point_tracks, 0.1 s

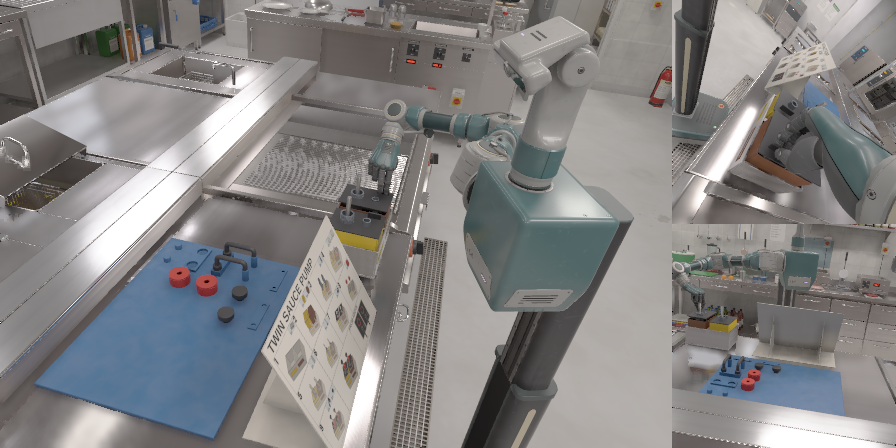R 140 -102 1442, -13 88 46, -28 42 -86, 0, tips 15 41 123, 24 53 125, 6 54 125, -10 43 56, -22 42 51. Base. Camera 892, 8 -82 -57
0: (390.5, 149.4, 1.386)
1: (383.6, 186.9, 1.450)
2: (382.2, 189.3, 1.433)
3: (0.015, 0.041, 0.123)
4: (0.024, 0.053, 0.125)
5: (0.006, 0.054, 0.125)
6: (-0.010, 0.043, 0.056)
7: (-0.022, 0.042, 0.051)
base: (0.000, 0.000, 0.000)

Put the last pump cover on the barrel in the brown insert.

0: (390.6, 150.7, 1.389)
1: (383.4, 188.1, 1.452)
2: (382.1, 190.5, 1.435)
3: (0.024, 0.086, 0.092)
4: (0.017, 0.027, 0.110)
5: (0.004, 0.027, 0.105)
7: (-0.021, 0.042, 0.051)
